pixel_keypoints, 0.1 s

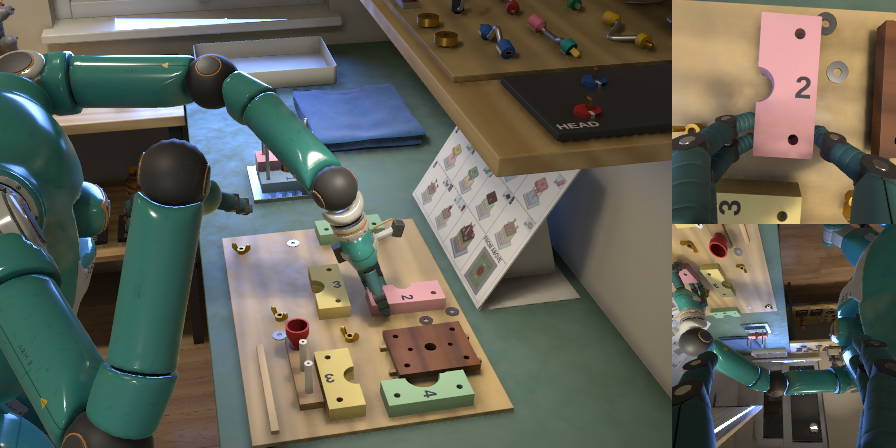R -193 -14 1077, -12 16 98, -99 9 -13, 126, tips 0 -75 146, 12 74 147, -12 74 147. L 76 125 1427, 33 77 54, 19 51 -84, 50, tips 0 34 145, 12 -33 146, -12 -34 146. Base. Camera 877, 0 -86 -52

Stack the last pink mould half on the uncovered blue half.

R346456500t500500500i500500500m500500500 L522528500549625498539587502t500502500i500498500m500498500 B500500500
